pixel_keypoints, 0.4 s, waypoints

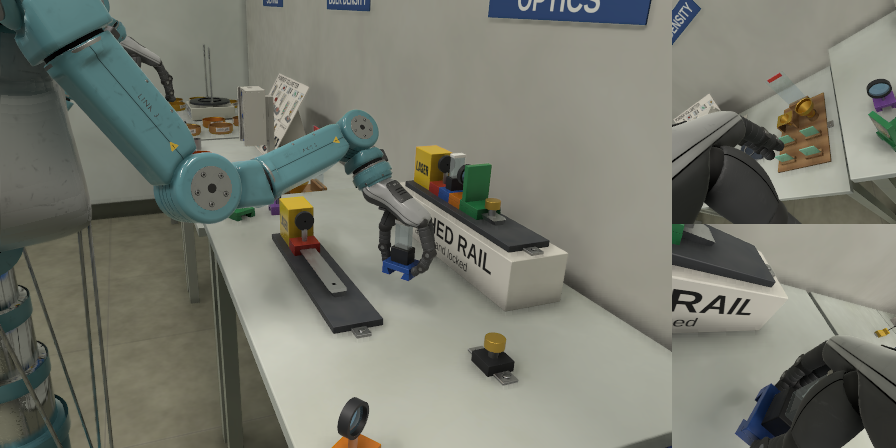R 114 61 945, -1 93 36, 78 24 -58, 46, tips 15 12 124, 21 72 126, 5 73 125. L -416 -276 1271, -1 93 36, -65 27 -71, 96, tips 15 12 123, 21 -106 124, 4 -106 125. Base. Camera 466, 1 -93 -36

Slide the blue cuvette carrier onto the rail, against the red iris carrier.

R543453473524558458555561491t503523497i500486496m500492498 L306228500289317500335309500 B500500500
